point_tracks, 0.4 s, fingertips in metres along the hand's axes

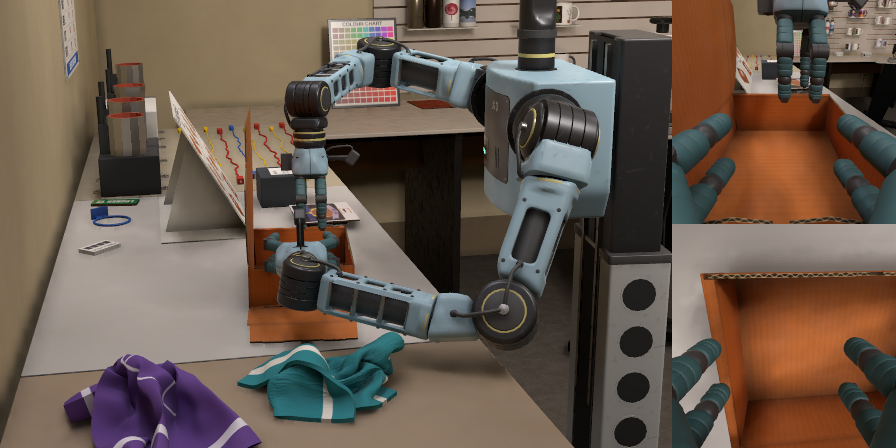R -46 -9 1841, 2 99 17, 5 17 -98, 85, tips 19 -51 131, 19 50 131, -19 49 130, -19 -50 130. L -59 40 1703, -3 -22 97, 100 -3 3, 72, tips 19 44 131, 19 -44 131, -19 -45 131, -19 46 131. Base. Camera 575, -2 -97 -26
0: (308.6, 153.2, 1.821)
1: (309.6, 213.4, 1.893)
2: (310.8, 222.7, 1.790)
3 thumb: (0.019, -0.051, 0.131)
4 index: (0.019, 0.050, 0.131)
5 middle: (-0.019, 0.049, 0.130)
6 ring: (-0.019, -0.050, 0.130)
10: (300.5, 265.2, 1.586)
11: (327.5, 245.8, 1.704)
12: (273.6, 247.4, 1.701)
13 thumb: (0.019, 0.044, 0.131)
14 index: (0.019, -0.044, 0.131)
15 middle: (-0.019, -0.045, 0.131)
16 ring: (-0.019, 0.046, 0.131)
base: (0.000, 0.000, 0.000)

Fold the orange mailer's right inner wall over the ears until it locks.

0: (319.1, 178.4, 1.792)
1: (319.4, 234.8, 1.874)
2: (321.4, 250.8, 1.771)
4 index: (0.019, 0.052, 0.131)
5 middle: (-0.019, 0.052, 0.131)
6 ring: (-0.019, -0.052, 0.131)
10: (300.6, 251.5, 1.545)
11: (320.2, 232.8, 1.663)
12: (280.9, 236.3, 1.662)
13 thumb: (0.019, 0.030, 0.115)
14 index: (0.019, -0.029, 0.113)
15 middle: (-0.019, -0.030, 0.114)
16 ring: (-0.019, 0.030, 0.114)
